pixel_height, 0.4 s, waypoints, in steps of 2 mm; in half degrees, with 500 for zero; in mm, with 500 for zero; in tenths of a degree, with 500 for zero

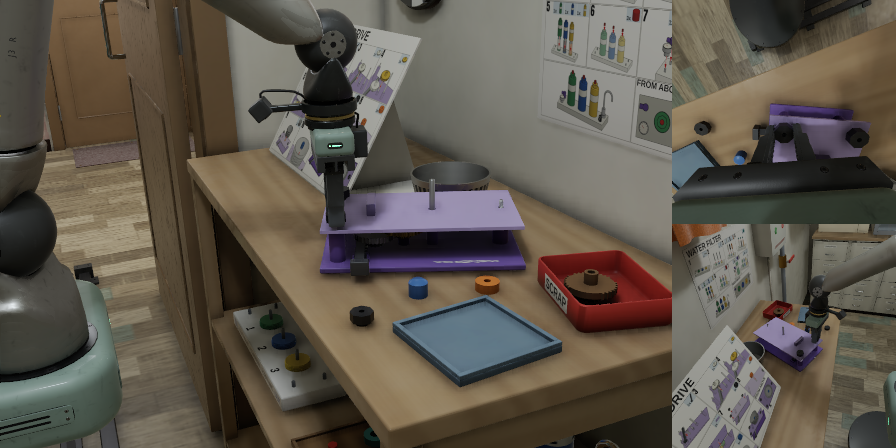R -18 334 923, 0 100 0, -10 0 99, 25. Base. Camera 1214, -2 35 93, 100 5 0

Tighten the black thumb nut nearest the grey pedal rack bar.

R335212440500602500475 B500500500
